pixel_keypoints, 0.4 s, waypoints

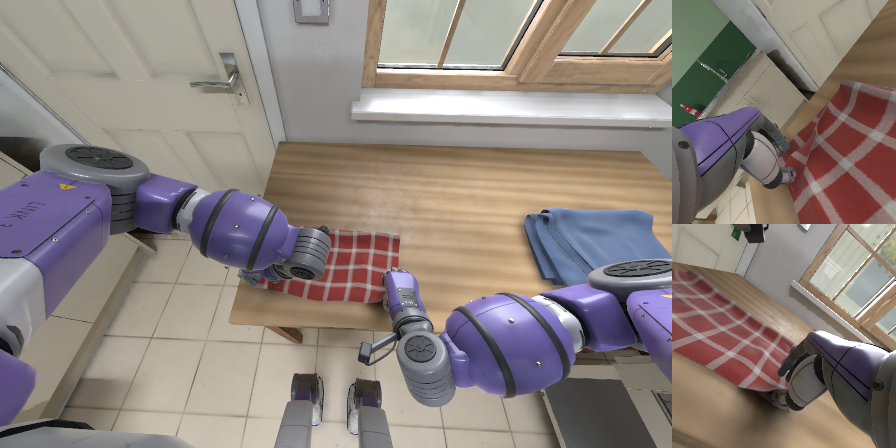R 122 158 529, 2 31 95, 8 -95 30, 22, tips 15 29 125, 21 65 125, 4 65 125, -12 65 122. L -167 127 546, -14 63 77, 94 34 -10, 25, tips 15 -27 124, 21 -67 125, 4 -67 125, -12 -68 122. Base. Head 3 57. Camera 1354, 0 -54 -84

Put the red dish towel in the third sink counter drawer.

R565611474551627476551595482t500498500i500502500m500501500r500503500 L411538497428582499410569503t500501500i500499500m500499500r500499500 B500500500
